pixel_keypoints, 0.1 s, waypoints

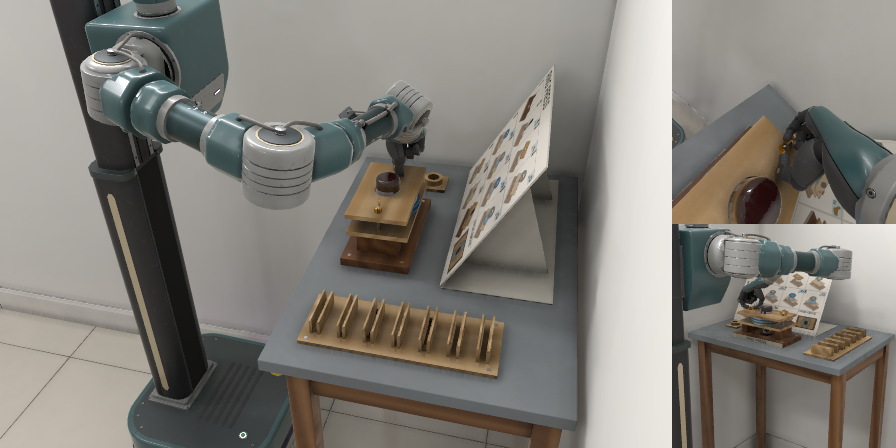R 123 -108 1317, 5 79 61, 8 -61 79, 7, tips 13 31 107, 18 63 108, 6 44 74, -10 40 66, -22 39 60. Base. Camera 1540, -5 -83 -56

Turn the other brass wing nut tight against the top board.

R560340500560423502561414498t505500500i499499500m500500499r500500500l500500500 B500500500
